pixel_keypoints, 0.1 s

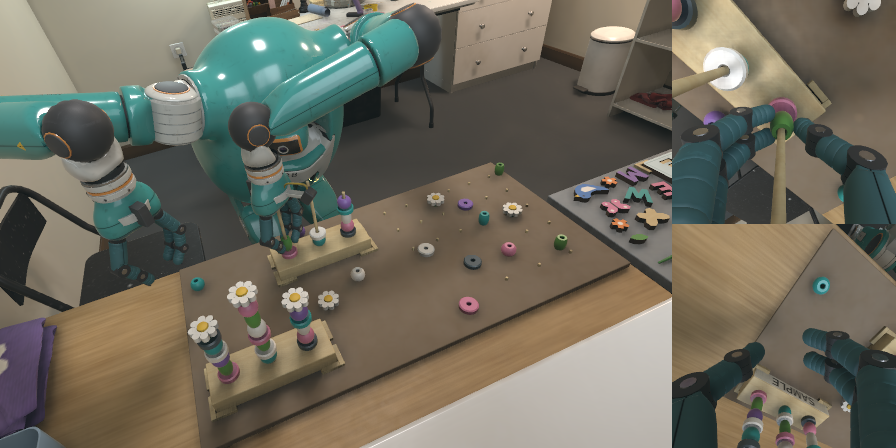R -277 64 629, 11 74 66, 50 -62 61, 33, tips 0 -26 146, 12 24 146, -12 25 147. L -96 31 750, 12 75 65, -40 64 -66, 14, tips 0 16 146, 12 -16 147, -12 -14 147. Base. Camera 581, -12 -75 -65

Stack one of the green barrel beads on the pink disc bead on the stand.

R289472500310579498338542502t500500500i500500500m500500500 L434446500443534498454513503t500503500i500496500m500496500 B500500500
